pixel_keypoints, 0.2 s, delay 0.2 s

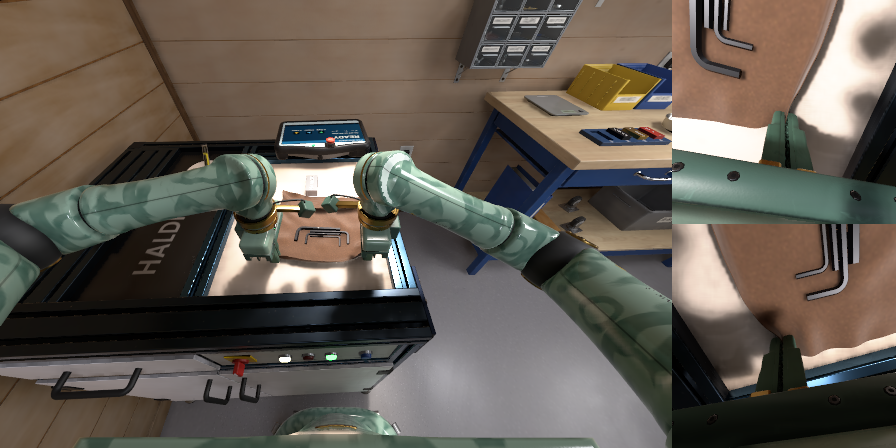R 70 65 494, -1 64 77, 3 -77 64, 2. L -134 70 490, 0 63 77, -3 77 -63, 2. Base. Head 0 49. Camera 1327, 0 -66 -75

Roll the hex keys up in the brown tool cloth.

R538482499531547489530531499 L424483496436549486439533496 B500500500 E500500
